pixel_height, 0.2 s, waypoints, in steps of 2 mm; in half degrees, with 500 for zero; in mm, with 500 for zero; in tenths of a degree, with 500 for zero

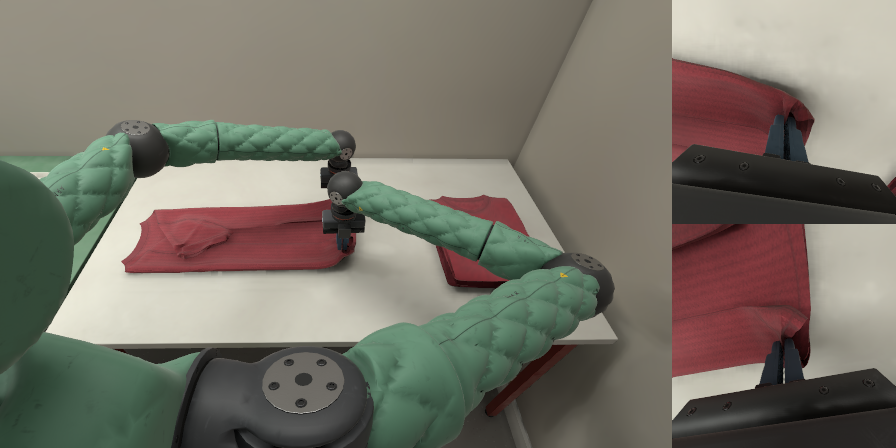R 35 761 657, 0 100 0, 100 0 6, 5. L 24 762 844, 0 100 0, 100 0 6, 4. Base. Camera 1625, 2 72 70, 100 -2 0

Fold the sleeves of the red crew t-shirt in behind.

R343246427500500500495 L338202427500500500496 B500500500
